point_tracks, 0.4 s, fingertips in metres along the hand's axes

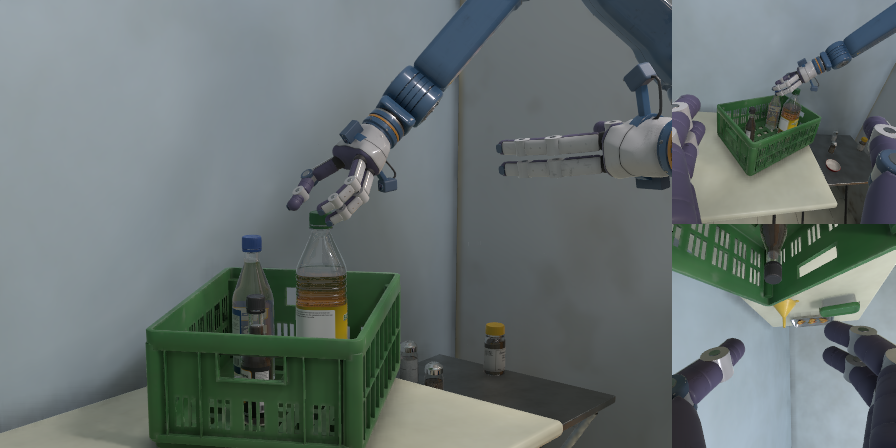R -33 -25 1565, -63 71 -33, 60 17 -78, 64, tips 0 -41 145, 12 40 146, -12 40 146. L 241 -87 1179, -59 -9 80, 79 -25 56, 126, tips 0 75 145, 12 -74 147, -12 -74 147. Camera 716, -1 -98 -18
0: (364.1, 147.8, 1.604)
1: (295.2, 200.8, 1.598)
2: (329.5, 210.1, 1.532)
3 thumb: (0.000, -0.041, 0.145)
4 index: (0.012, 0.040, 0.146)
5 middle: (-0.012, 0.040, 0.146)
10: (651.2, 145.9, 1.082)
11: (603.8, 128.6, 1.219)
12: (511.6, 157.2, 1.138)
13 thumb: (0.000, 0.075, 0.145)
14 index: (0.012, -0.074, 0.147)
15 middle: (-0.012, -0.074, 0.147)

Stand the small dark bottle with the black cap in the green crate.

0: (372.5, 132.0, 1.602)
1: (303.6, 185.2, 1.595)
2: (338.0, 192.2, 1.528)
4 index: (0.012, 0.041, 0.146)
10: (650.7, 146.2, 1.082)
11: (603.0, 129.1, 1.219)
12: (511.0, 157.8, 1.138)
